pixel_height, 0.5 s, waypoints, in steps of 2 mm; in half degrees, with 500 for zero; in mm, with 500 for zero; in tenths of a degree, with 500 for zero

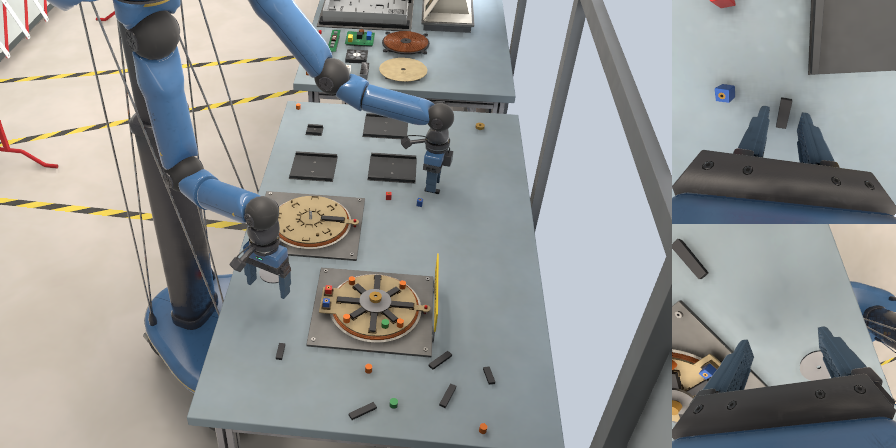R -163 1244 1232, 0 100 0, -87 0 48, 84. L 281 1283 1685, 0 100 0, 34 0 94, 38. Base. Camera 2174, 0 65 76, 100 0 0

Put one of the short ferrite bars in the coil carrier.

R267284465 L432186439 B500500500
